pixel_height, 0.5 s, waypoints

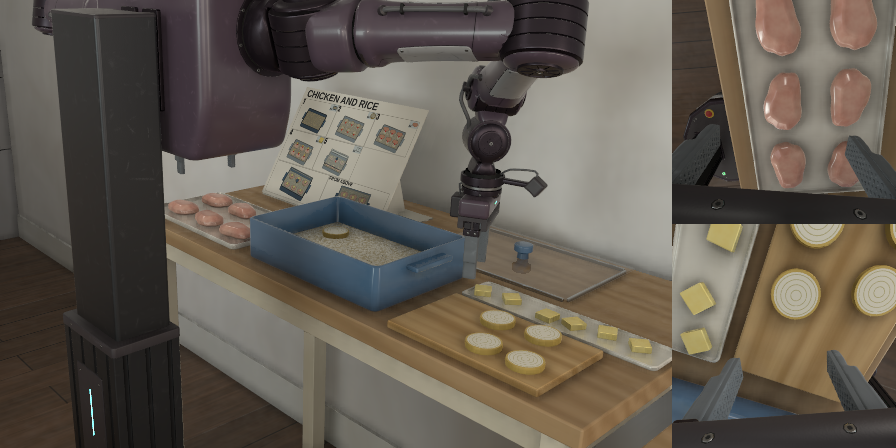R 240 454 1186, -1 100 0, -37 0 -93, 74. L -278 420 1666, 1 100 0, 84 -1 55, 110. Base. Camera 560, 1 31 95, 100 -2 0

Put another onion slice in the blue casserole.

R500289072500500499500 L206164140 B500500500
